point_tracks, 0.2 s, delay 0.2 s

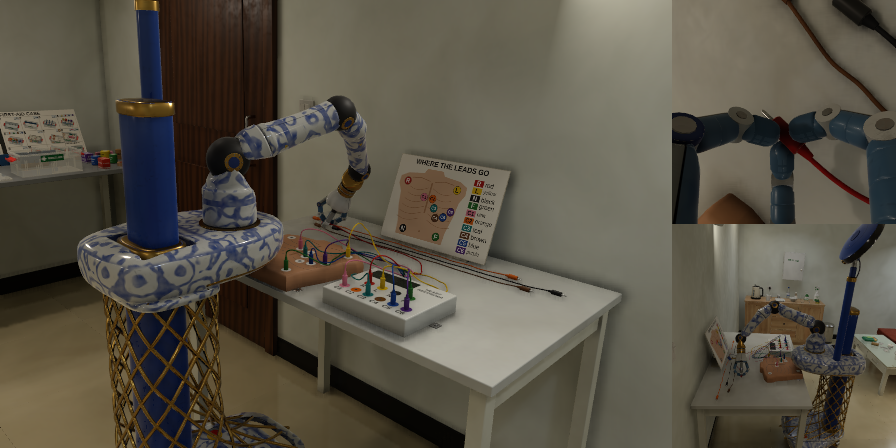R -39 -2 2042, -46 70 55, 65 69 -33, 10, tips 0 -12 130, 13 6 132, -12 5 132. Base. Camera 614, 3 -96 -28
0: (339.8, 197.7, 1.976)
1: (321.0, 219.5, 2.047)
2: (326.6, 225.4, 2.037)
3: (0.000, -0.012, 0.130)
4: (0.013, 0.006, 0.132)
5: (-0.012, 0.005, 0.132)
base: (0.000, 0.000, 0.000)

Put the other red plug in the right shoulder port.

0: (325.4, 180.7, 1.941)
1: (314.9, 211.2, 1.997)
2: (319.2, 213.7, 1.988)
3: (0.000, -0.012, 0.131)
4: (0.007, 0.005, 0.129)
5: (-0.007, 0.004, 0.129)
